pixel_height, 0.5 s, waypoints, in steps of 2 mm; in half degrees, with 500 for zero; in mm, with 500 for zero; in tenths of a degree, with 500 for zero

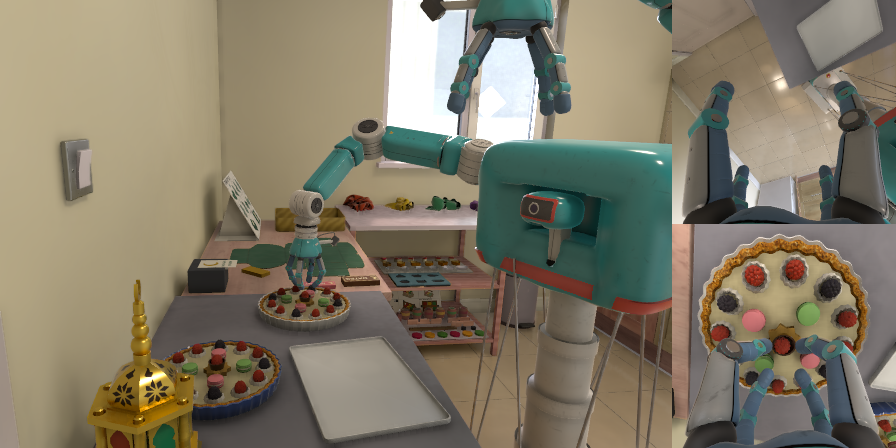R -72 423 1191, 0 100 0, -29 0 -96, 39, tips 0 -26 123, 26 0 123, 0 26 123, -26 0 123. L 190 -24 544, 0 100 0, -48 0 88, 126, tips 0 73 123, 73 0 123, 0 -73 123, -73 0 123. Base. Camera 1272, 1 21 98, 100 -2 0

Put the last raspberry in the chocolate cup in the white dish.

R324257463500500500501t500500500i501500500m500501500r499500500 L504103648
